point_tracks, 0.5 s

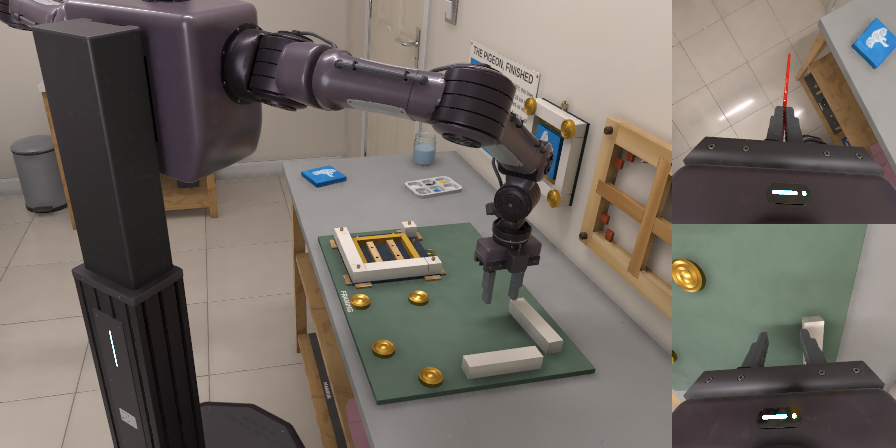R 319 136 1144, -1 88 47, 97 -10 23, 46. L -371 -266 1603, 15 62 77, 92 19 -34, 3. Base. Camera 725, 1 -88 -47
0: (508.8, 239.6, 1.088)
1: (483.8, 295.5, 1.137)
2: (514.5, 291.1, 1.152)
10: (183.2, 90.3, 1.511)
11: (202.4, 125.8, 1.600)
12: (195.2, 124.6, 1.607)
base: (0.000, 0.000, 0.000)

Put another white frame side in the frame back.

0: (548.4, 254.1, 1.053)
1: (521.3, 311.4, 1.102)
2: (552.2, 306.2, 1.117)
10: (183.3, 90.3, 1.511)
11: (202.0, 125.7, 1.600)
12: (195.8, 124.7, 1.607)
